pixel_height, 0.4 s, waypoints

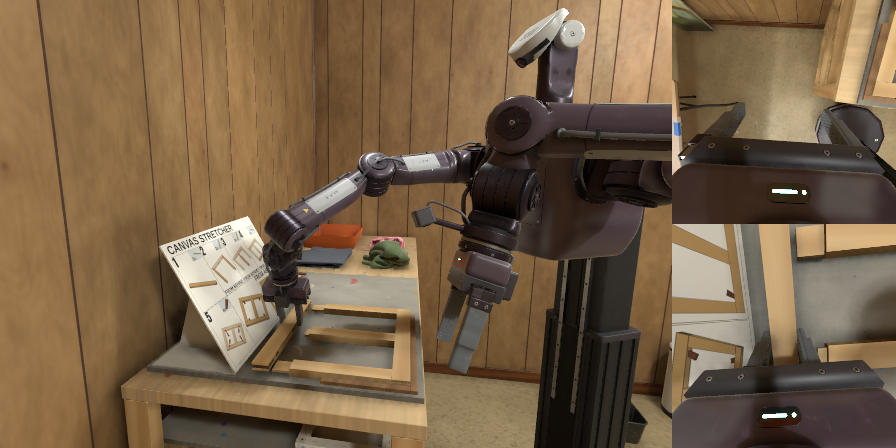R -118 407 918, 7 94 32, 98 0 -19, 36. L 148 232 446, -32 94 -13, 16 19 97, 110. Base. Camera 444, 0 17 99, 100 0 0

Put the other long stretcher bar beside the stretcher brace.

R291318037500500500464 L451343213 B500500500
